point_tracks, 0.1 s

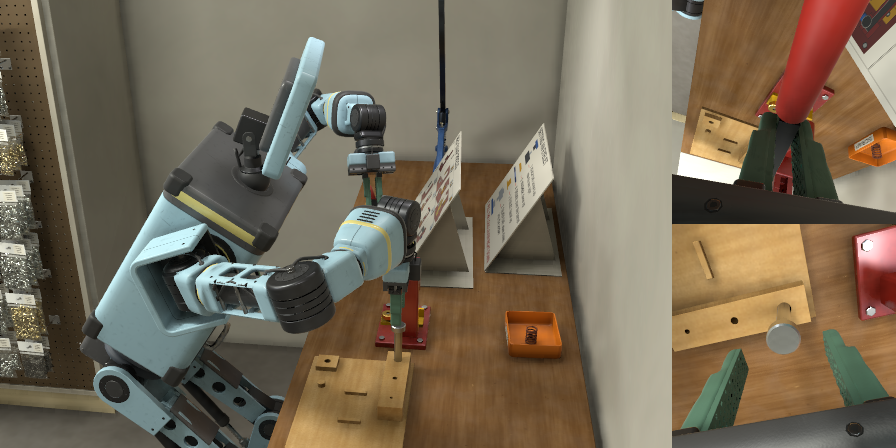R 124 173 1712, 3 91 42, 17 -42 89, 60. L 91 -49 2054, 7 99 -8, 100 -6 8, 14. Base. Camera 1041, -3 -91 -42
0: (396.9, 256.0, 1.662)
1: (394.8, 319.6, 1.677)
2: (398.9, 299.3, 1.748)
10: (369.6, 153.2, 2.064)
11: (379.9, 202.1, 2.056)
12: (366.1, 202.9, 2.053)
base: (0.000, 0.000, 0.000)

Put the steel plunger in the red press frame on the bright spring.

0: (396.8, 260.1, 1.666)
1: (395.2, 321.7, 1.687)
2: (398.5, 304.8, 1.746)
10: (369.5, 152.9, 2.064)
11: (377.0, 201.9, 2.055)
12: (368.8, 202.4, 2.053)
